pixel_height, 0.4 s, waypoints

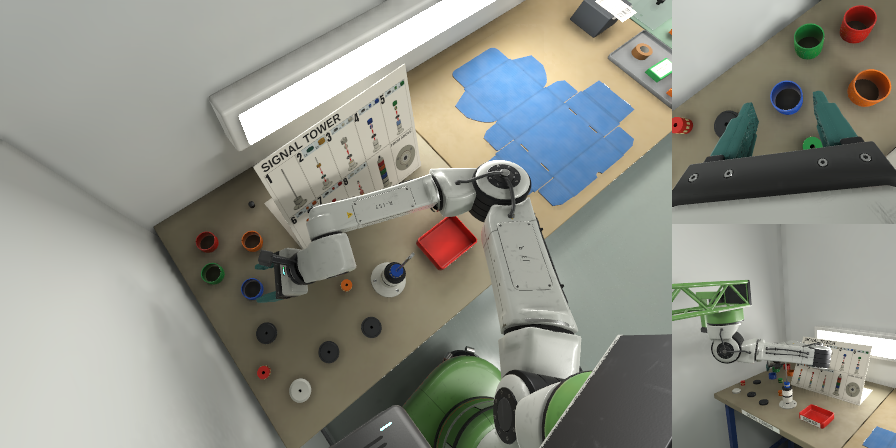R -148 774 129, -70 71 -10, -13 0 99, 65. Base. Camera 860, 2 94 33, 100 -2 0

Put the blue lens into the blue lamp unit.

R251287035500501500500 B500500500
